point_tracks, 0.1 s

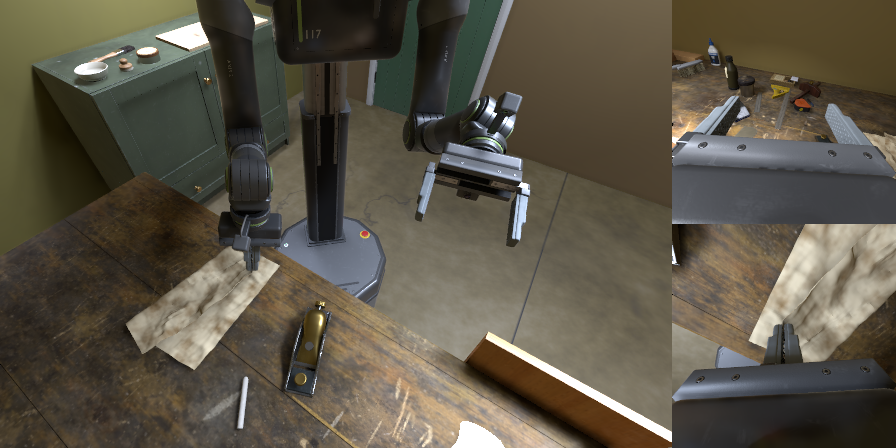R -173 81 693, -14 74 65, -98 -3 -18, 2. L 174 -2 449, -36 79 -49, -93 -28 22, 110. Camera 618, 2 -67 -74
0: (249.9, 218.8, 0.615)
1: (256.7, 262.5, 0.695)
2: (245.9, 262.4, 0.691)
10: (478.0, 159.1, 0.509)
11: (417.0, 208.7, 0.464)
12: (516.2, 235.9, 0.435)

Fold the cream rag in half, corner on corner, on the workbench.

0: (266.9, 220.2, 0.631)
1: (270.9, 261.0, 0.715)
2: (259.7, 261.6, 0.708)
10: (478.0, 159.1, 0.509)
11: (417.0, 208.7, 0.464)
12: (516.1, 235.9, 0.435)
